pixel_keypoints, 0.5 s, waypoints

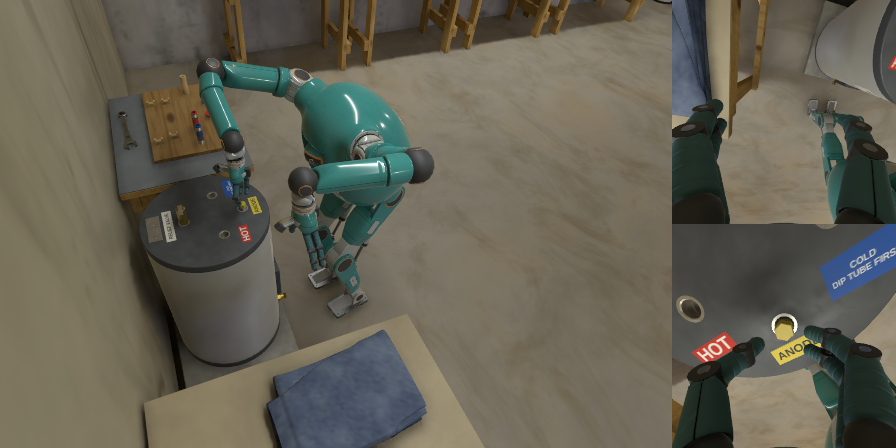R -338 -97 1651, -3 70 71, 10 -71 70, 43, tips 0 -30 145, 12 30 146, -12 30 146. L -86 60 1276, -3 69 73, -52 -63 57, 126, tips 0 75 145, 12 -74 147, -12 -74 147. Base. Camera 2001, 3 -69 -73

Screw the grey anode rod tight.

R401420500405469499406448502t500501500i500500500m500499500 L467486500 B500500500
